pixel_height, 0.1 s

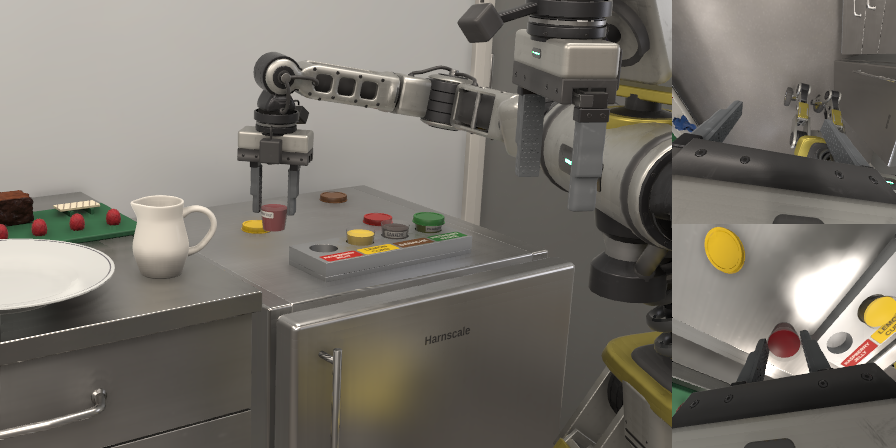R -84 437 1638, -1 100 1, 99 1 -16, 45. L 192 207 892, 0 100 0, -19 0 98, 110. Base. Camera 516, 1 27 96, 100 -3 0

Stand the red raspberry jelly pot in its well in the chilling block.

R297206086499500499498 L552178310 B500500500
